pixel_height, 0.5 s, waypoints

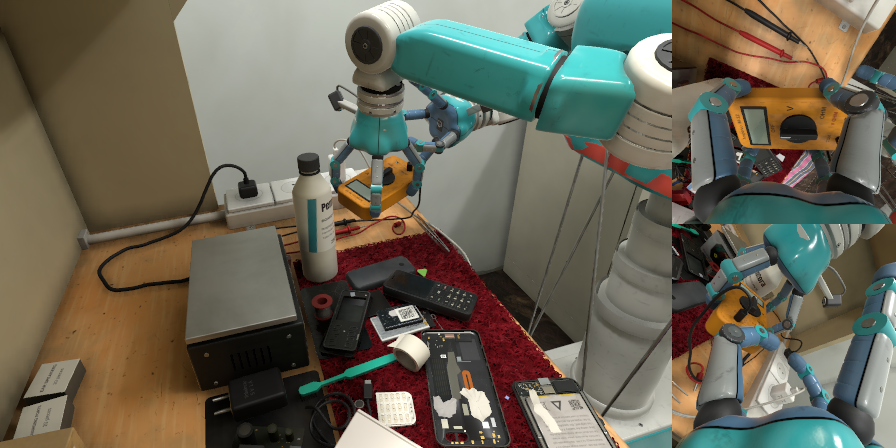R 85 250 654, -89 8 -45, -46 -25 86, 17, tips 0 -15 111, 96 0 108, 0 15 111, -97 0 108. L 39 295 578, -5 99 15, 10 -15 98, 94, tips 0 55 122, 53 0 123, 0 -52 123, -50 0 123. Camera 411, -4 52 85, 100 7 0

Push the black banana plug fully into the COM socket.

R398136157522494465499t500500500i500500500m500500500r500500500 L404209102491464502485t500471496i463500493m500540490r540500489
